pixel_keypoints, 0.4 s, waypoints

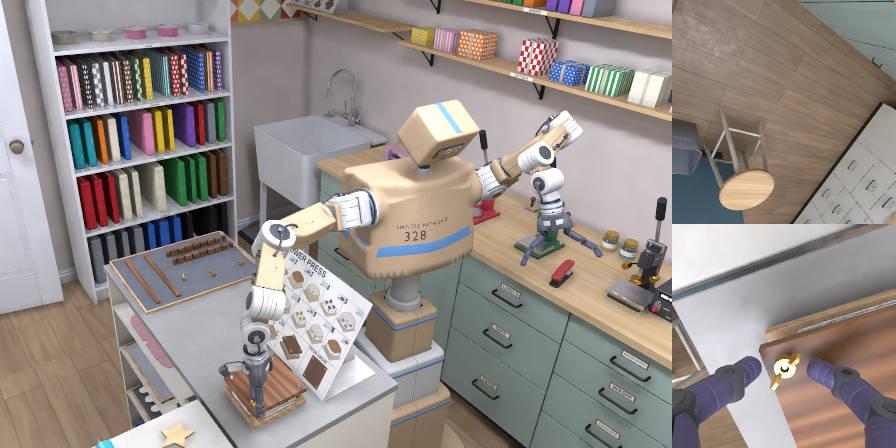R -199 446 1449, -5 88 48, -30 -47 83, 33, tips 0 -25 146, 0 25 146. L 632 110 1628, 22 96 15, 90 -14 -41, 126, tips 0 101 127, 0 -100 130. Base. Camera 2031, 5 -88 -48

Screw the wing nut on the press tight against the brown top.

R420710500422772504419755497t500507500i500494500 L715495500750552499695561500t500500499i500498499 B500500501
